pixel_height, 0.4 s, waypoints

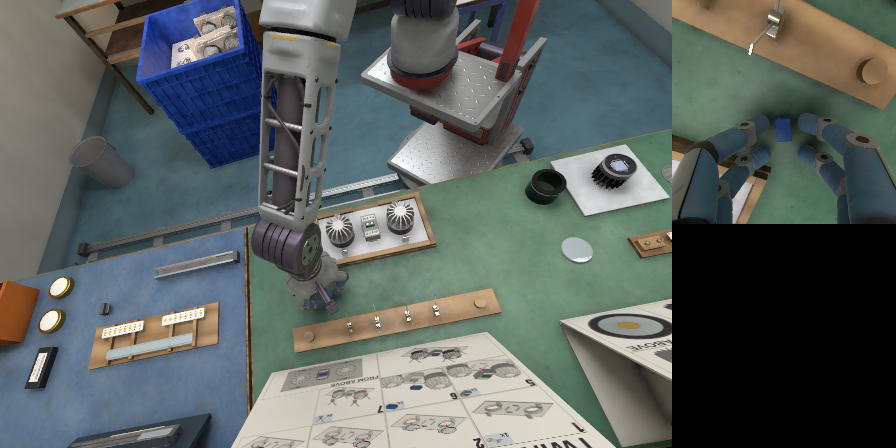R -138 640 190, 0 100 0, -84 0 -55, 27, tips 18 -22 147, 18 22 147, -18 22 147, -18 -22 147. Base. Camera 655, -15 87 47, 99 17 0

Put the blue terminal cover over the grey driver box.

R322288015500500500485t500508500i500491500m500491500r500508500 B500500500
